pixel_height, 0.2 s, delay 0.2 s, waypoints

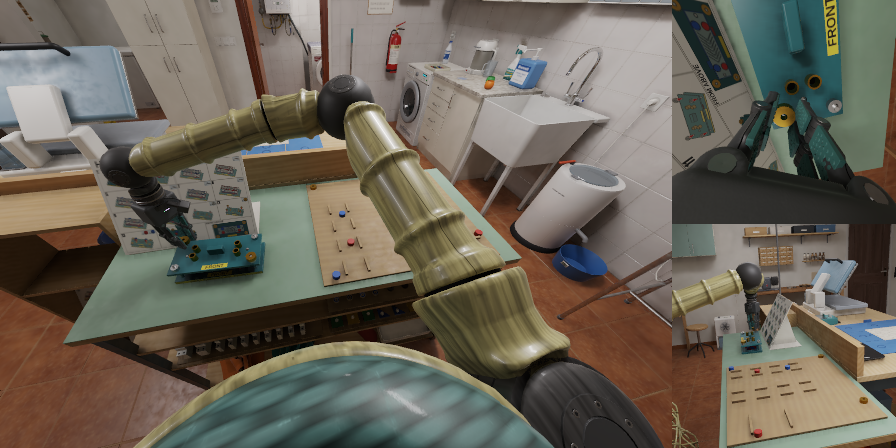R -447 492 426, 1 100 0, -37 0 -93, 24. Base. Head -19 46. Camera 597, 0 71 70, 100 0 0

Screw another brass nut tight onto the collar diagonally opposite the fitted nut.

R180236103500500500492 B500500500 E503498
